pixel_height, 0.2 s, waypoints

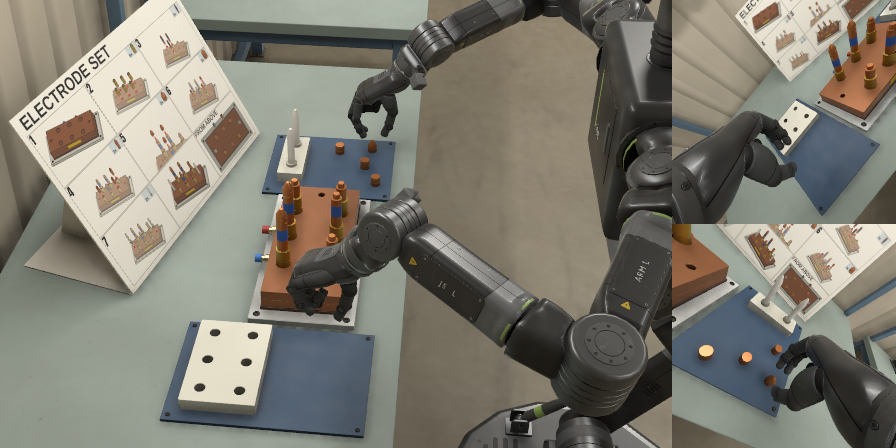R 78 1141 1746, 0 100 0, -99 0 11, 26, tips 14 26 125, 24 68 126, 6 67 125, -10 40 66, -21 39 60. L -14 1013 1081, 0 100 0, 90 0 -43, 26, tips 15 -26 125, 23 -67 125, 6 -68 125, -10 -40 66, -22 -39 59. Base. Camera 1192, 0 62 78, 100 0 0

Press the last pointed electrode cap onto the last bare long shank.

R373135035500500501499t500500500i500499500m499499500r500500498l500501500 L324308179500500500499t500500499i500500500r500500499l500500500 B500500500
